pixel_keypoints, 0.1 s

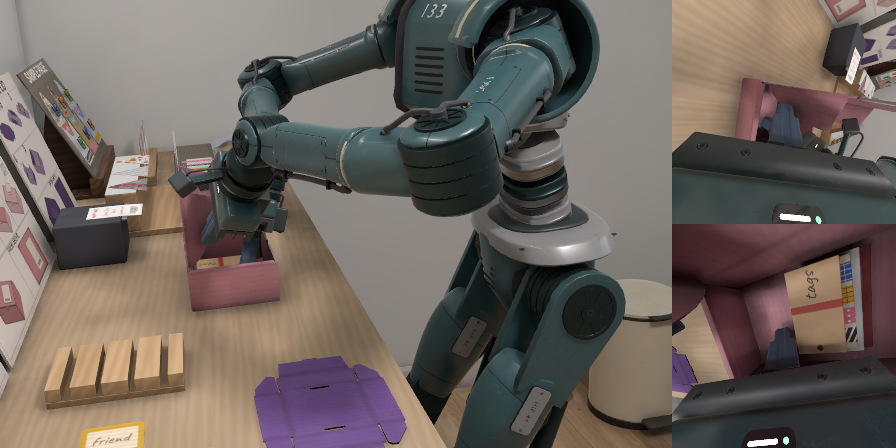R -136 81 1210, -18 98 -3, -18 0 98, 0. L -174 16 1128, -42 56 72, -19 -83 53, 0. Base. Camera 451, -5 -95 -30

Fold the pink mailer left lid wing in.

R423465501410584499408582502 L394431520358498513360518510 B500500500
